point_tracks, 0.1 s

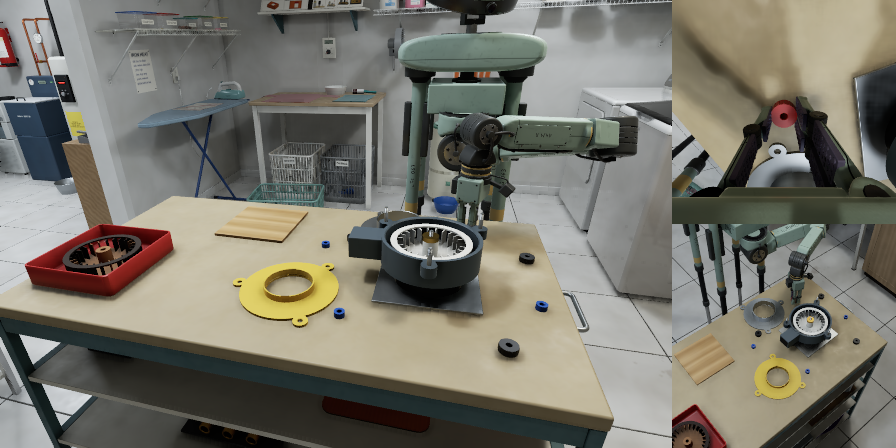R 315 25 955, 3 91 42, -57 36 -74, 29. Base. Camera 456, -3 -91 -42
0: (473.0, 185.7, 0.905)
1: (470.4, 229.5, 0.973)
2: (463.8, 237.2, 0.937)
base: (0.000, 0.000, 0.000)

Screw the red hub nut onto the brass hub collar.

0: (473.3, 183.0, 0.902)
1: (469.9, 227.9, 0.967)
2: (464.9, 234.1, 0.938)
